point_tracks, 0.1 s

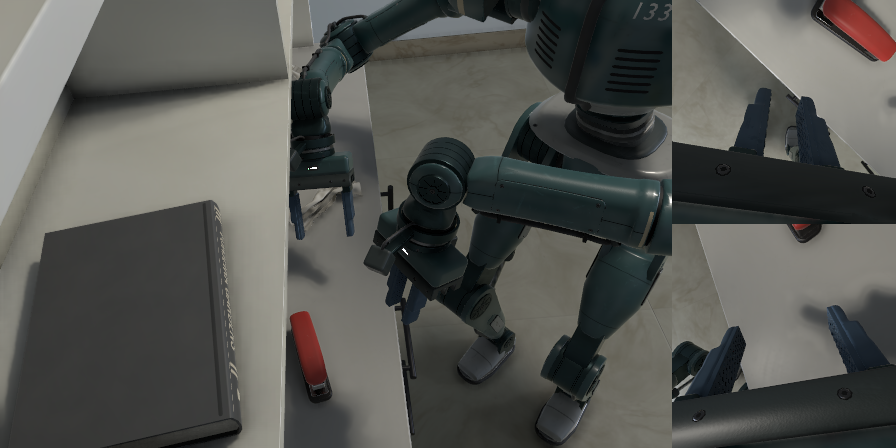R -18 9 979, 12 96 27, -98 7 21, 72. L 85 104 771, -13 75 65, -55 -60 58, 24. Camera 1627, -8 -67 -73
0: (313.9, 155.7, 0.947)
1: (351.6, 226.7, 0.970)
2: (296.4, 230.5, 0.989)
10: (422.3, 234.5, 0.694)
11: (391.3, 292.8, 0.784)
12: (412.3, 315.8, 0.759)

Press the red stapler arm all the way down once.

0: (300.2, 178.8, 0.929)
1: (341.7, 248.3, 0.956)
2: (284.8, 256.1, 0.965)
10: (392.6, 258.3, 0.717)
11: (365.6, 319.1, 0.798)
12: (373.9, 330.1, 0.786)
